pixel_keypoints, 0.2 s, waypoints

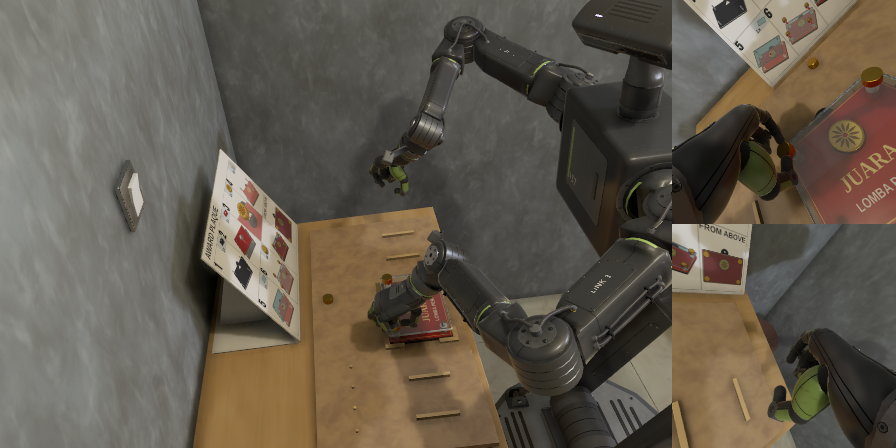R 134 -80 1533, 11 79 60, -68 -38 63, 21, tips 17 22 106, 17 72 108, 7 43 74, -10 41 65, -21 39 60. L 122 213 1276, 12 79 60, 99 -2 -17, 9, tips 18 -30 107, 18 -63 108, 7 -45 63, -10 -43 56, -22 -42 51. Base. Camera 992, -11 -80 -59

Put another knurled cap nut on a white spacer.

R550387500t500501500i500500500m500500499r500500500l501500499 L554589501562655498553651502t500494497i501505498m500501500r500500500l501501501 B500500500
